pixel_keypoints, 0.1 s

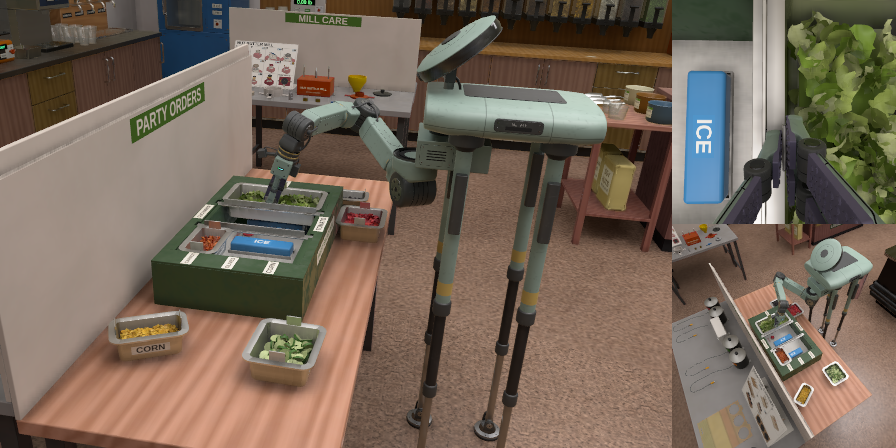R -196 -78 1865, -36 82 45, 16 -42 89, 2. Base. Camera 829, 5 -92 -40

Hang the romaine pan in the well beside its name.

R448411501435463503436460499 B500500500
